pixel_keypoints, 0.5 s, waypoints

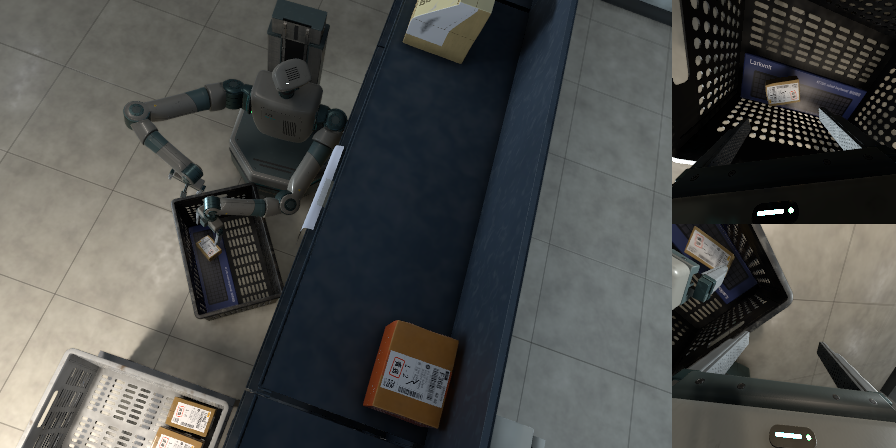R -700 -184 2325, -40 10 91, -82 -48 -31, 128. L -610 39 2397, -29 46 84, 66 73 -17, 128. Camera 2612, 13 -34 -93

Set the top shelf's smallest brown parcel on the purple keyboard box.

done
